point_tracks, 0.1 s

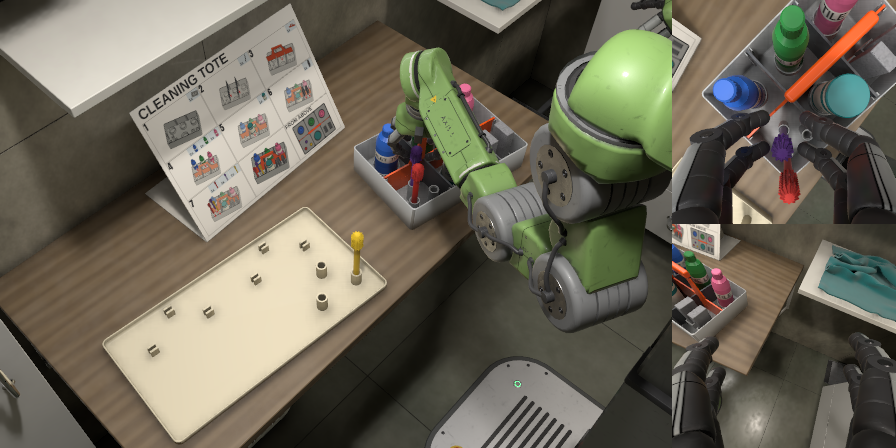R 578 -396 1474, -63 10 77, 36 -84 40, 126, tips 18 -74 147, 18 74 147, -18 74 147, -18 -74 147. L 160 -152 1435, 5 36 93, 98 15 -11, 29, tips 18 23 147, 18 -22 146, -18 -23 147, -18 23 146. Base. Camera 1204, -1 -60 -80
0: (684.4, 5.3, 1.382)
1: (616.9, 52.0, 1.445)
2: (631.9, -1.6, 1.503)
3: (0.018, -0.074, 0.147)
4: (0.018, 0.074, 0.147)
5: (-0.018, 0.074, 0.147)
6: (-0.018, -0.074, 0.147)
10: (420.8, 114.2, 1.323)
11: (429.8, 146.7, 1.432)
12: (404.6, 143.3, 1.437)
13: (0.018, 0.023, 0.147)
14: (0.018, -0.022, 0.146)
15: (-0.018, -0.023, 0.147)
16: (-0.018, 0.023, 0.146)
base: (0.000, 0.000, 0.000)

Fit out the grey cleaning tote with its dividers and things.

0: (684.5, 5.4, 1.382)
1: (617.0, 52.1, 1.445)
2: (632.1, -1.6, 1.503)
10: (420.9, 114.1, 1.323)
11: (430.0, 146.6, 1.432)
12: (404.4, 143.0, 1.437)
13: (0.018, 0.022, 0.147)
14: (0.018, -0.023, 0.147)
15: (-0.018, -0.024, 0.147)
16: (-0.018, 0.024, 0.147)
